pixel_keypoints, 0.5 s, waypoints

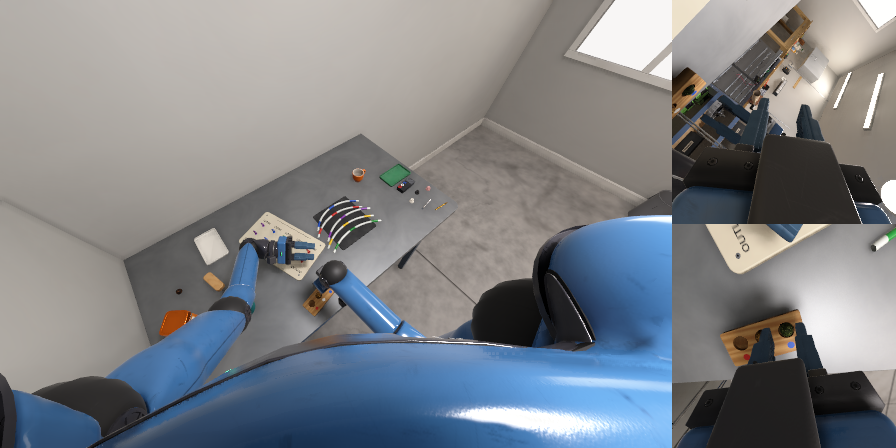R -45 223 852, -18 36 91, 73 -58 37, 29. L -93 104 844, 99 7 11, 11 -89 -45, 37. Base. Camera 907, 0 -54 -84

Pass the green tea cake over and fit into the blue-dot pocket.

R493575455481591457494574463 L442537500 B500500500
